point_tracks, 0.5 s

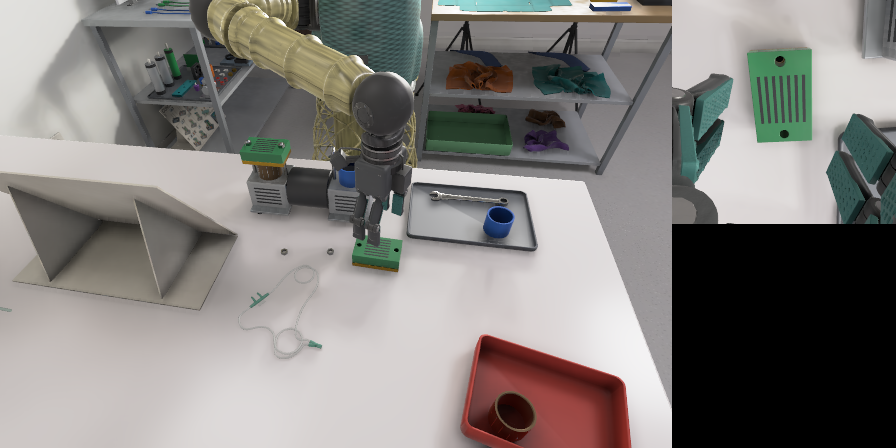R 79 -7 705, 5 71 70, 55 -61 57, 80. Base. Camera 603, -5 -70 -71
0: (379.8, 166.5, 0.620)
1: (364.4, 236.3, 0.677)
2: (390.5, 203.5, 0.734)
base: (0.000, 0.000, 0.000)

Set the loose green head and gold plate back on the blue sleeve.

0: (378.9, 180.8, 0.642)
1: (373.1, 249.9, 0.692)
2: (381.3, 212.6, 0.760)
